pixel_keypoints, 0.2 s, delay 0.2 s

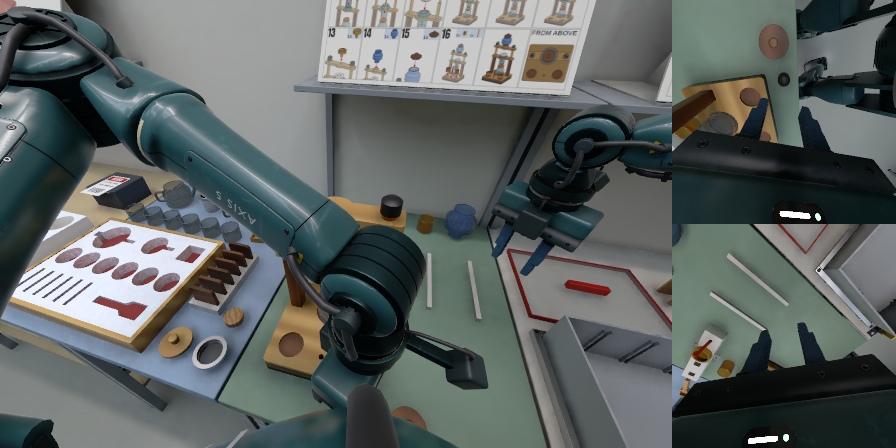R 301 59 426, 1 77 64, 59 51 -62, 38. L 29 203 309, 1 79 62, -57 51 -64, 44. Base. Head 6 39. Camera 1277, 0 -78 -63

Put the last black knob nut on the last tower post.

R713462501 L532729674510811652538751623 B500500500
